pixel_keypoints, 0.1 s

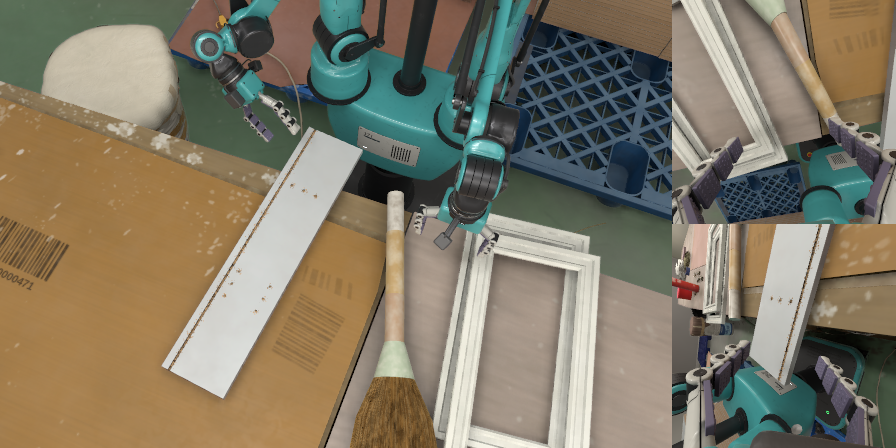R -130 -216 1474, 59 67 46, -65 5 76, 95. L 228 34 1249, -2 43 90, -92 -35 14, 116. Camera 1320, 2 -43 -90

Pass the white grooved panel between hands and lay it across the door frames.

R423323516469376515443386512 L624484500
